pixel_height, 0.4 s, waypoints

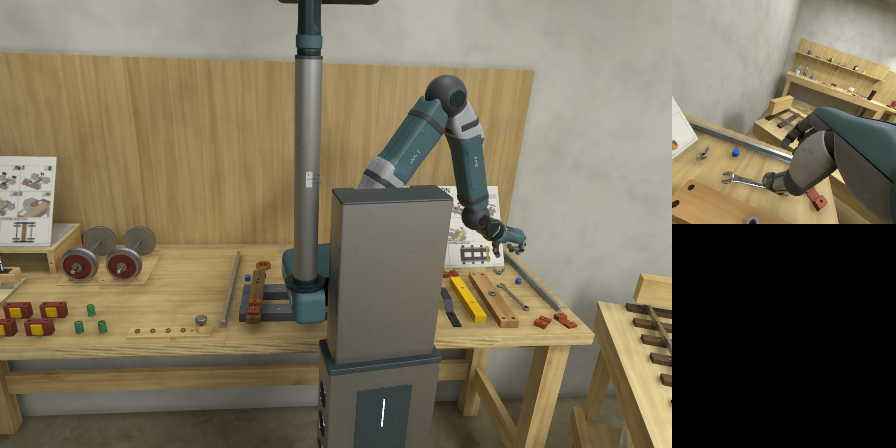R 552 609 1343, 19 88 44, 98 -20 -3, 28, tips 15 17 124, 15 77 125, 6 44 74. Base. Camera 781, 1 37 93, 100 -4 0

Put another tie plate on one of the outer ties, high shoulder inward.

R507252172500500500499t500500500i499500500m500500500 B535498415
